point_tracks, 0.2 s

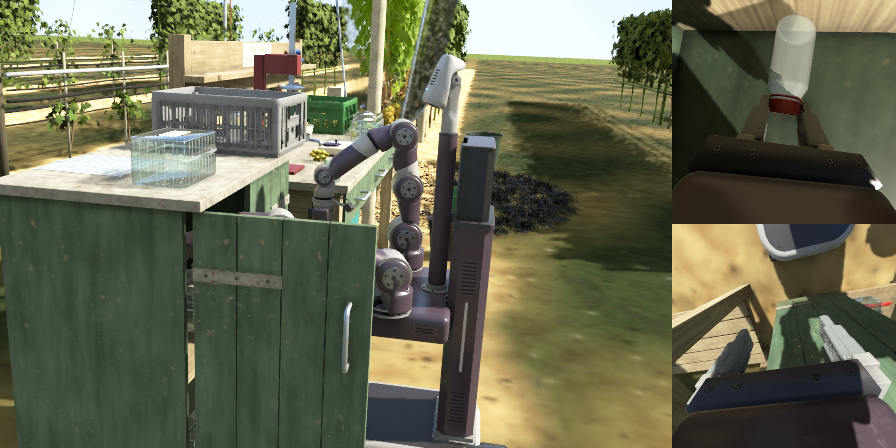R -45 64 2214, -4 96 26, -20 25 -95, 94. L -511 225 1645, -44 70 -56, 87 18 -46, 40. Camera 792, 4 -97 -26
0: (322.2, 206.4, 2.183)
1: (324.7, 238.1, 2.268)
2: (316.9, 247.9, 2.160)
10: (149.4, 279.8, 1.712)
11: (129.1, 320.7, 1.631)
12: (110.5, 314.6, 1.659)

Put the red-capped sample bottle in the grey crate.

10: (163.4, 269.9, 1.705)
11: (140.6, 309.8, 1.626)
12: (124.7, 304.1, 1.654)
